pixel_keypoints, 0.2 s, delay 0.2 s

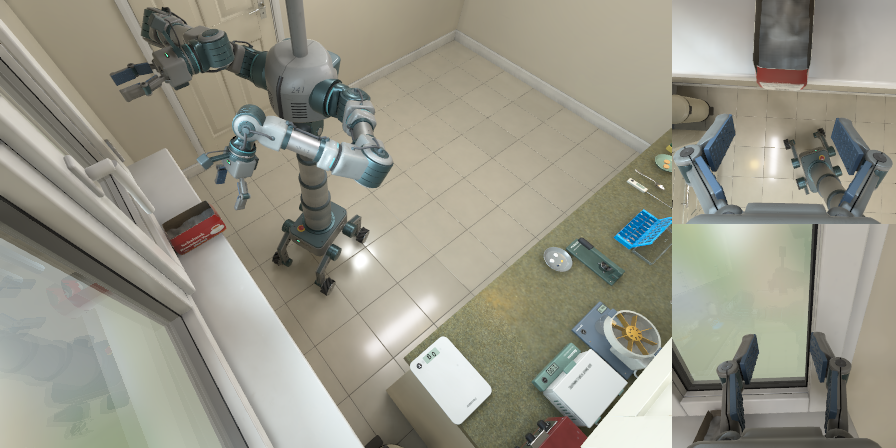R -454 -295 727, -81 51 -29, -59 -69 42, 55. L -285 -75 904, -40 72 57, -61 -67 42, 96. Base. Camera 2140, -2 -51 -86

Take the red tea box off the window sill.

R340258492292303490281276491 L402399493382434494402476493
